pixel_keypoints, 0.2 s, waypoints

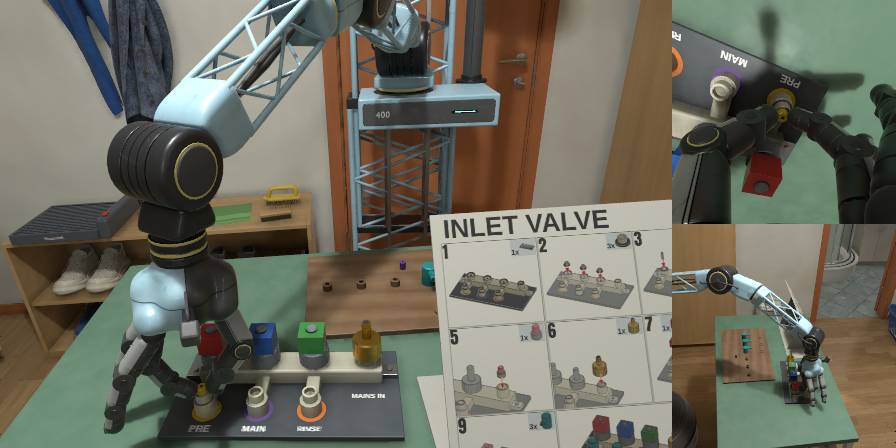R -169 196 554, -1 92 40, -96 11 -27, 8, tips 0 -18 175, 30 94 176, 0 13 176, -30 95 177. Base. Camera 458, -6 -91 -42

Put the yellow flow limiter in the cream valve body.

R351613501377731502350739500t500499500i500501500m500501500r500500500 B500500500
